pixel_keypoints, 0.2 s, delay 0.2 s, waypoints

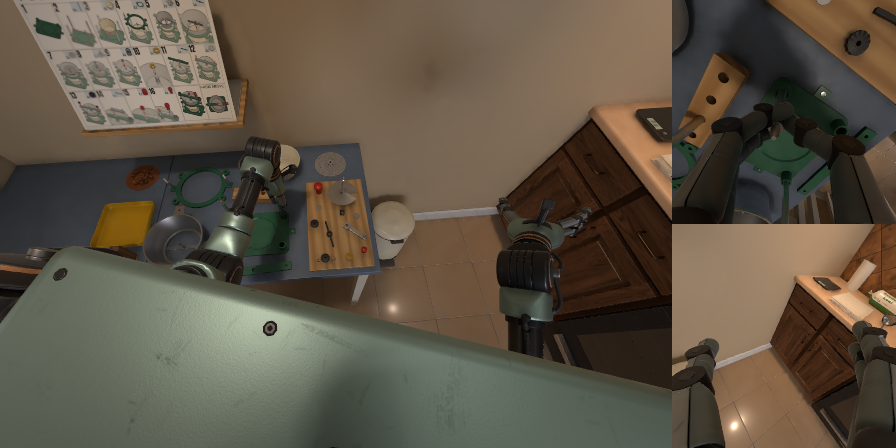R 465 -34 579, 62 -48 62, 78 26 -57, 126, tips 0 -75 146, 12 74 147, -12 74 147. L -189 -75 842, -4 44 90, 58 75 -34, 0, tips 0 6 143, 12 1 143, -12 -10 146. Base. Head 13 63. Camera 833, 0 -45 -89

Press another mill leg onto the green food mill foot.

R696518499665467499745488500t500500500i500500500m500500500 L436432501445469499440460503t500515502i500480503m500491500 B500500500
